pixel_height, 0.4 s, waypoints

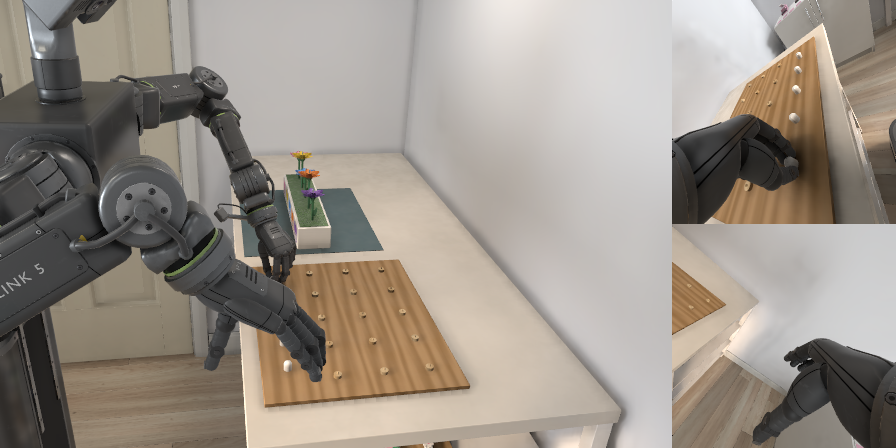R -57 375 481, 0 100 0, 100 0 8, 81, tips 13 -10 103, 18 89 104, 3 90 105, -11 90 102, -24 88 86. L -105 640 1094, 0 100 0, -68 0 73, 9, tips 13 -27 104, 20 -48 105, 6 -48 105, -8 -34 53, -18 -33 48. Base. Camera 661, 2 42 91, 100 -4 0

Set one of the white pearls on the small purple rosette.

R262359286 L276258057500494500491t500497499i500502499m500502499r500500500l500500500 B500500500
